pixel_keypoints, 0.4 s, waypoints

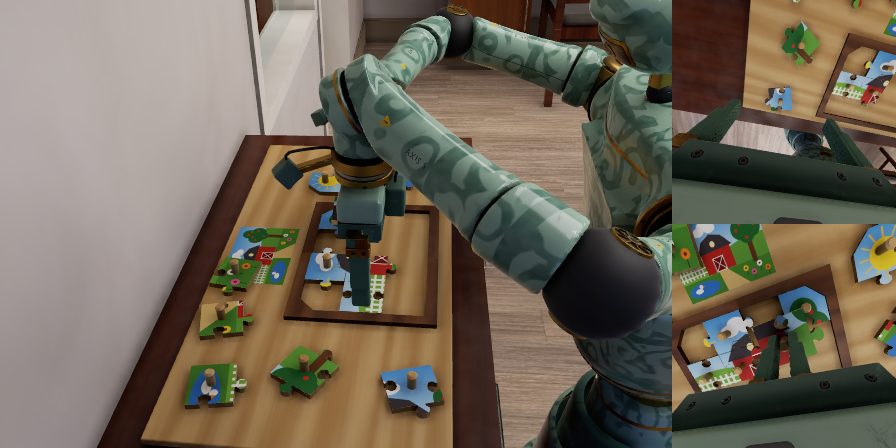R 26 -41 1193, -17 77 61, 23 -57 79, 13. L 36 46 817, 5 82 57, 14 -57 81, 110. Base. Camera 1655, -5 -82 -57

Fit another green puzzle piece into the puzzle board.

R548411488532502493535493485 L527426500
